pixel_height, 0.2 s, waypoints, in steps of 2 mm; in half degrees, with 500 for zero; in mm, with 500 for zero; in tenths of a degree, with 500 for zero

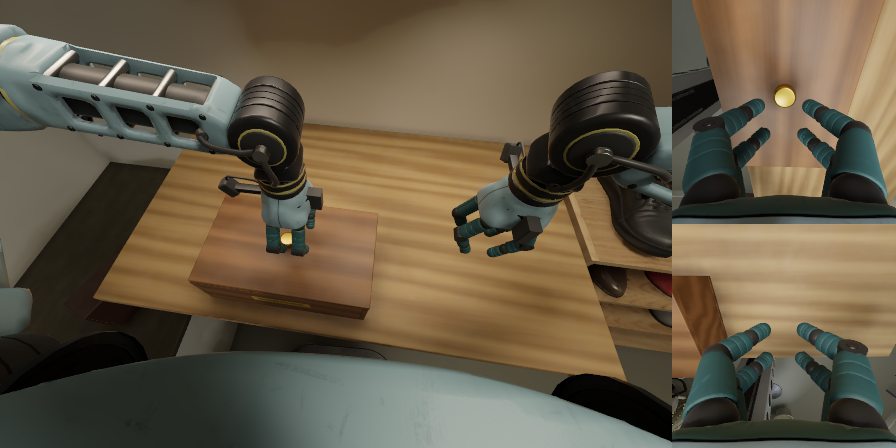R 230 377 190, 0 100 0, 99 0 -15, 26, tips 19 -21 131, 19 21 131, -19 21 131, -19 -21 131. L -68 397 210, 0 100 -2, 15 2 99, 38, tips 18 27 131, 19 -28 131, -19 -24 131, -19 24 130. Base. Camera 1353, 0 87 50, 100 0 0

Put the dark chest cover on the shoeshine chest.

R478238488500500500499t500501500i500500500m500500500r500500500 L291228498499500500499t500500500i500501500m500497501r500503501 B500500500
